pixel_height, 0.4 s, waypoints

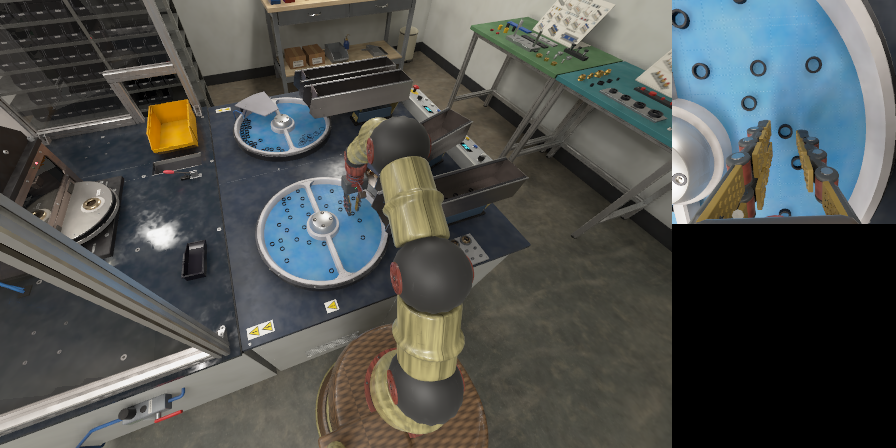R 71 861 694, 0 100 -1, 94 0 34, 28. Base. Camera 902, 0 82 58, 100 0 0

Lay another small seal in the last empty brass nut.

R352210020 B500500500
